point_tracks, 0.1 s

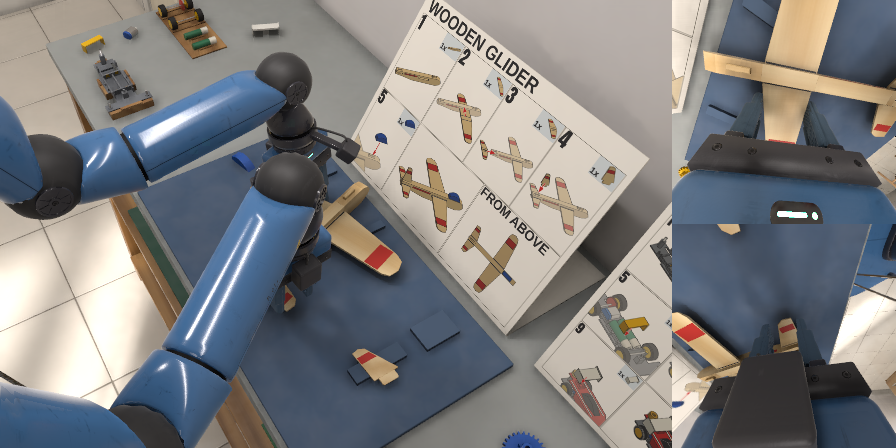R -62 92 912, -6 59 80, -79 46 -40, 35. L -46 -29 1044, 10 71 70, -61 60 -52, 56. Base. Camera 811, 0 -65 -76
0: (288.9, 240.6, 0.816)
1: (305.6, 281.3, 0.923)
2: (271.8, 302.0, 0.901)
10: (293.7, 142.7, 0.960)
11: (288.8, 219.0, 1.024)
12: (320.4, 190.1, 1.063)
base: (0.000, 0.000, 0.000)

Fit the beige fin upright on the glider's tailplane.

0: (310.0, 245.3, 0.795)
1: (325.1, 287.8, 0.901)
2: (292.5, 309.4, 0.879)
10: (294.1, 143.2, 0.960)
11: (290.7, 217.6, 1.027)
12: (318.3, 192.5, 1.061)
